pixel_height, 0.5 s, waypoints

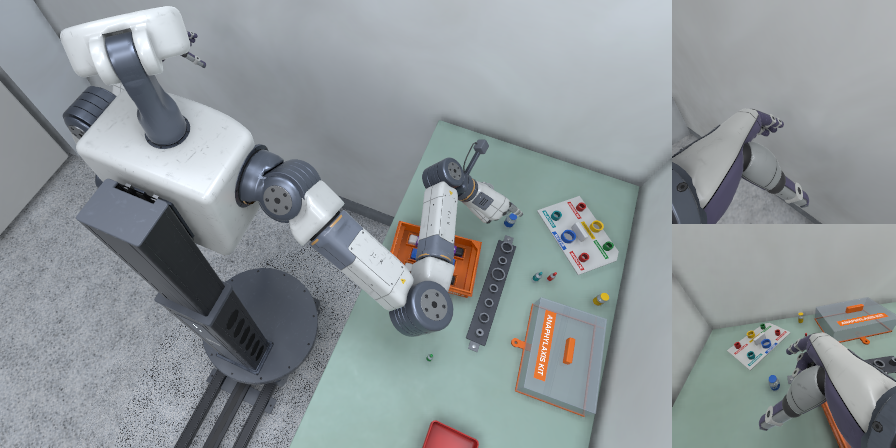R 398 1020 590, 50 74 45, 67 0 -75, 69, tips 15 -11 123, 15 103 124, 7 43 74, -10 40 67, -21 39 59. L -419 937 1048, 69 67 27, 36 0 -93, 96, tips 15 12 123, 21 -106 124, 4 -106 125, -13 -107 122, -28 -104 102. Base. Camera 1171, -2 89 46, 100 2 0

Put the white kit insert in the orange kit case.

R551208131500525500474t500515502i500479501m500500500r500500499l500500500 L196049234t500499500i500500500m500500500r500500500l500500501 B500500500
